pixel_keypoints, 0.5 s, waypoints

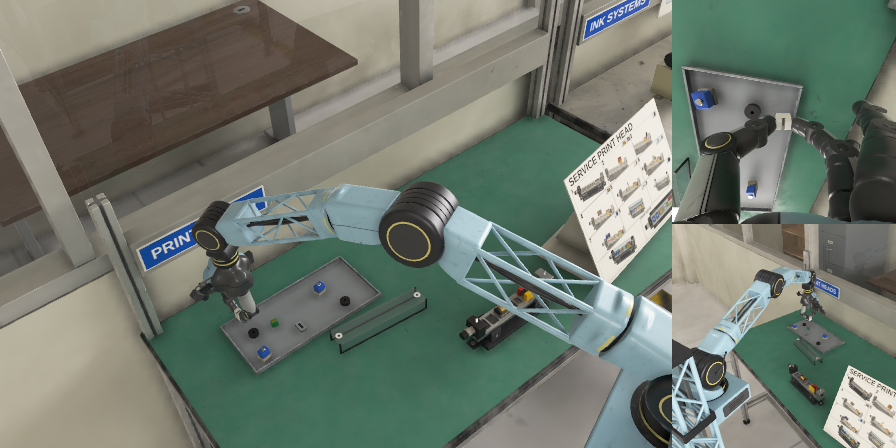R -229 201 1609, 6 71 70, -68 -49 54, 16, tips 0 -21 175, 30 97 175, 0 18 178, -30 102 174. Base. Camera 1279, -8 -73 -68

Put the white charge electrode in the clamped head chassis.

R394574498405628500400621495t500515494i500498501m500478490r500506496 B500500500
